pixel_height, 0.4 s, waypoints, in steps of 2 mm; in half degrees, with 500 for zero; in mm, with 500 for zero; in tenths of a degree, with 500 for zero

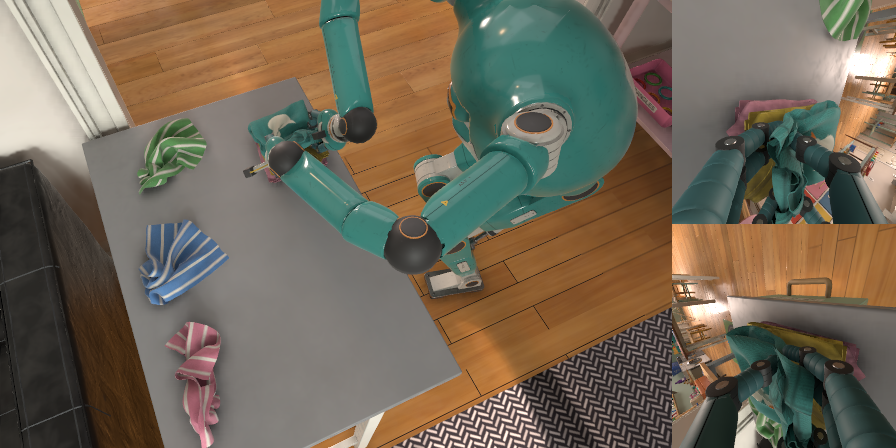R -36 973 801, -40 75 53, 34 65 -68, 0, tips 0 -10 146, 12 6 147, -12 7 148. L -122 975 736, -19 76 62, -36 -64 68, 0, tips 0 10 146, 12 -6 148, -12 -6 147. Base. Camera 1740, 2 87 50, 100 -2 0

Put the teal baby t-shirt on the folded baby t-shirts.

R312131384t500503496i500502497m500502496 L274153383500500500500t500497495i500499496m500498496 B500500500
